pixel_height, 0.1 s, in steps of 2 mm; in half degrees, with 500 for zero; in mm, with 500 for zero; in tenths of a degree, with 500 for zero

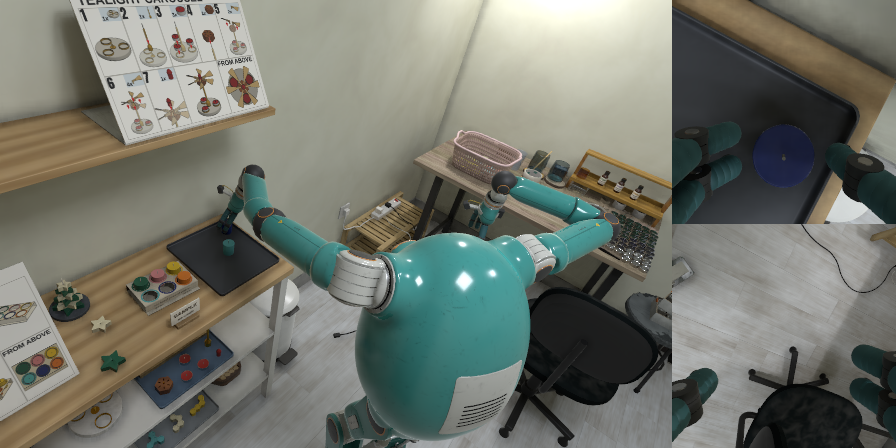R 620 810 1119, 4 99 16, 17 -16 97, 84, tips 0 -51 145, 12 50 146, -12 50 146. L -219 958 1190, -35 93 8, 24 0 97, 52, tips 0 35 145, 12 -35 146, -12 -35 146. Base. Camera 1807, 11 60 79, 98 -17 0

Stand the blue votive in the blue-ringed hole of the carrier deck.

R474234499500500500499t500500500i500500500m500500500 L226222422500500500501t500502500i500500500m500500500 B500500500
